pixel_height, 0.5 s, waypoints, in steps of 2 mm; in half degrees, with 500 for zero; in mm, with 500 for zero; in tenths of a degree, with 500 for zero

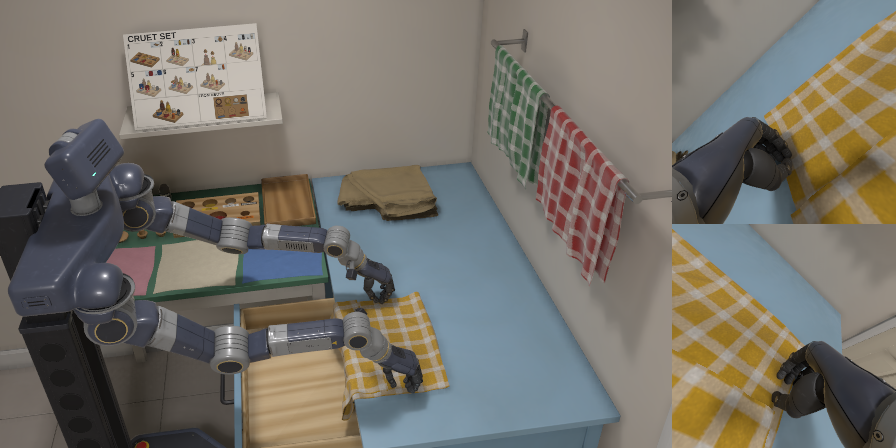R 104 1320 1204, -2 100 -1, 99 2 17, 18, tips 15 30 125, 21 63 125, 4 63 125, -13 64 122, -28 66 109. L 62 1320 1521, -3 100 0, -99 -3 -10, 1, tips 16 -44 120, 20 -57 123, 4 -61 124, -12 -64 122, -27 -66 109. Base. Camera 2117, -3 57 82, 100 4 0

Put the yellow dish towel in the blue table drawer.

R399382397500499499505t500497499i500504500m500504500r500503500l500503500 L377299397500500500523t499517504i500489502m500493501r500497500l500496500 B500500500
